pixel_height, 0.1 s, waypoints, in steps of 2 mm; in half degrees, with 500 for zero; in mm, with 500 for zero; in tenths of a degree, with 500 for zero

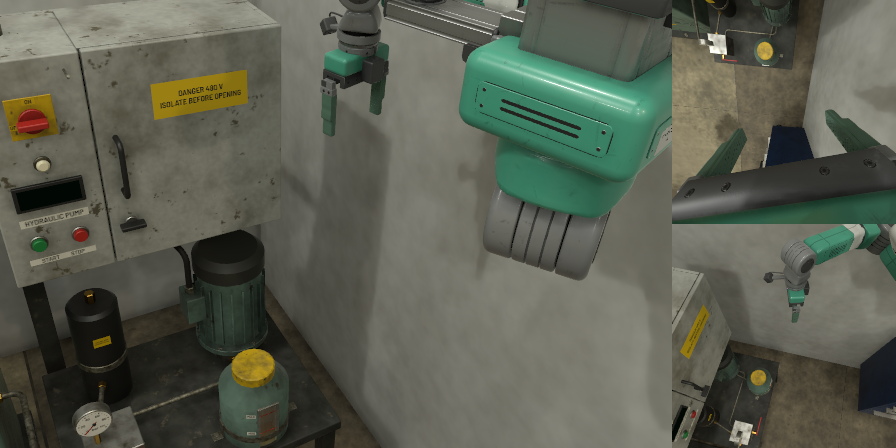R 54 493 1027, 0 100 0, 67 0 74, 110. Base. Camera 1922, 3 57 82, 100 -5 0

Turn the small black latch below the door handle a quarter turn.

R352116715500500500500 B526491521
